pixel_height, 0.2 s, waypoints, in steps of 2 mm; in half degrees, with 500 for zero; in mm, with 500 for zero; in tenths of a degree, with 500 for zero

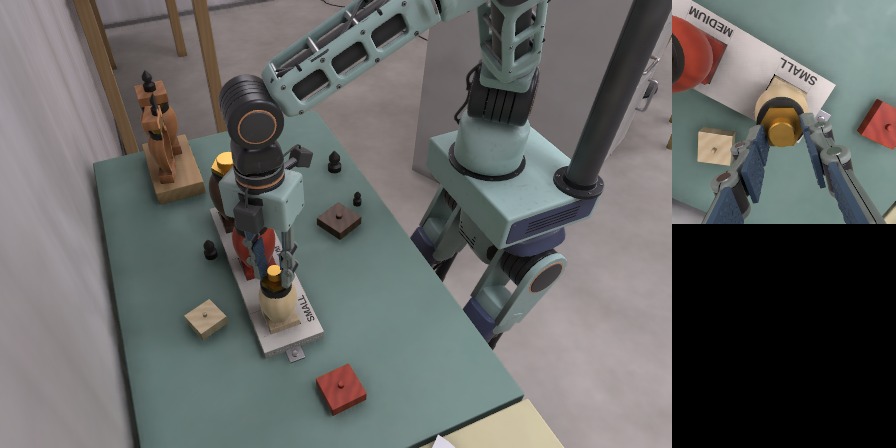R -98 619 527, 1 100 0, 93 -1 -38, 34. Base. Camera 1673, 0 70 71, 100 0 0

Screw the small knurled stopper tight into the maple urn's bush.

R273267528500446501501 B500500500
